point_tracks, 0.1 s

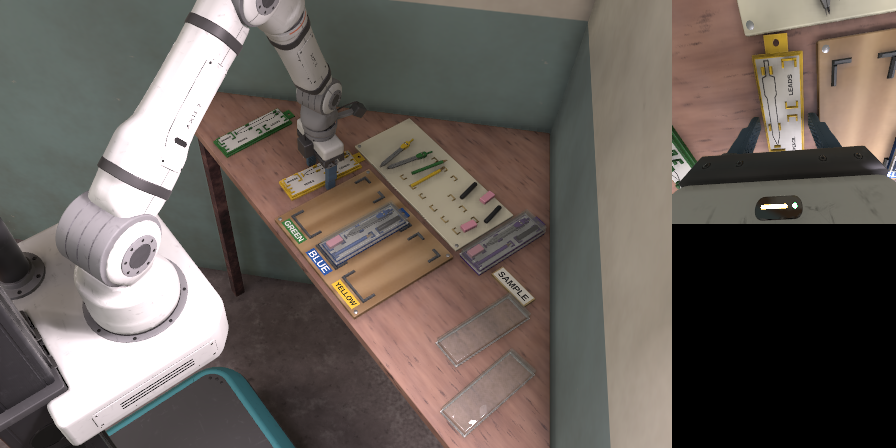R -33 -112 1514, 0 61 79, 53 67 -52, 68. Base. Camera 1151, 0 -61 -80
0: (319.0, 130.3, 1.419)
1: (309.3, 157.5, 1.537)
2: (330.5, 183.8, 1.491)
base: (0.000, 0.000, 0.000)

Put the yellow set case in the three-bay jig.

0: (319.0, 130.5, 1.420)
1: (311.3, 159.9, 1.533)
2: (328.6, 181.4, 1.496)
